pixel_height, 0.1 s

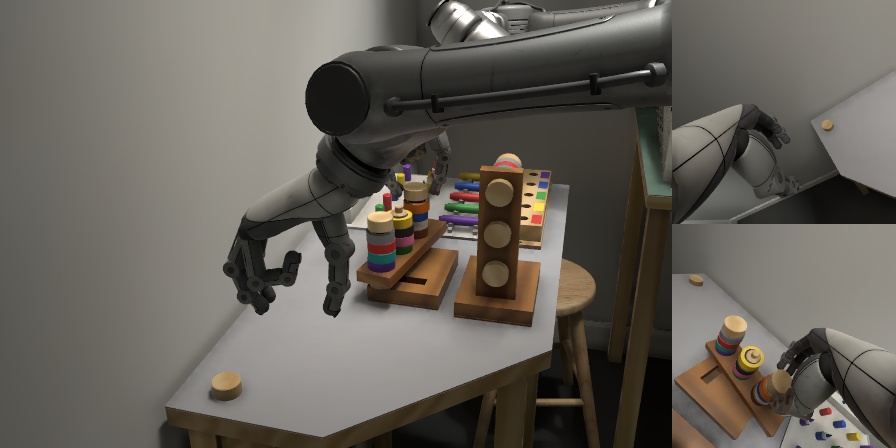R 105 426 1045, -1 100 -1, -99 -1 15, 41, tips 14 22 134, 26 79 135, 6 79 135, -11 46 62. L -56 350 592, 0 100 0, 97 0 -24, 53, tips 13 -16 134, 26 -85 136, 7 -85 136, -11 -43 71. Base. Camera 558, -2 42 91, 100 5 0

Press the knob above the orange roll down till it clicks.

R415184136500500500499t500500500i500500500m500500500r500497507 L297296208i500501500m500501500r500500500 B500500500
